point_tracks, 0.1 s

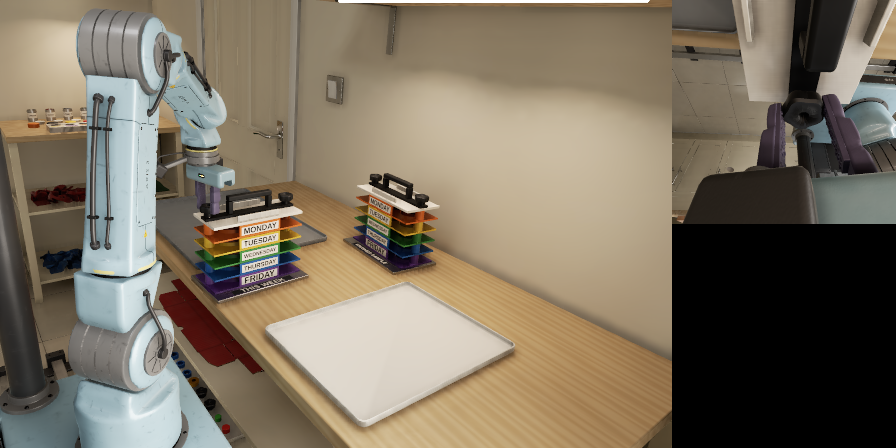R -277 -42 1054, -7 93 36, 80 26 -54, 31. Base. Camera 546, 6 -93 -36
0: (200.4, 145.9, 1.011)
1: (194.2, 199.7, 1.068)
2: (210.2, 205.6, 1.040)
base: (0.000, 0.000, 0.000)

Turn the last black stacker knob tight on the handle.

0: (204.1, 145.5, 1.017)
1: (204.3, 200.6, 1.067)
2: (206.8, 203.7, 1.050)
